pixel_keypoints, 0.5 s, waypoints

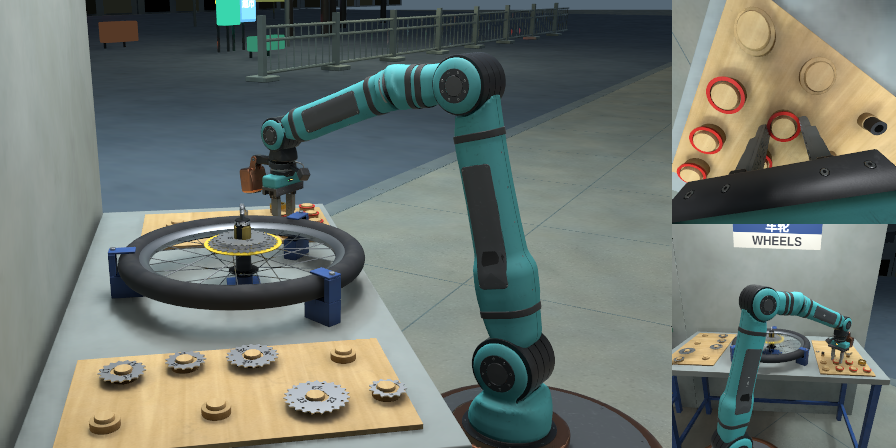R -134 -13 2048, 0 96 28, -57 23 -78, 43. Camera 601, 0 -96 -28

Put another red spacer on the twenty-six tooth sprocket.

R443397473451464472438471475
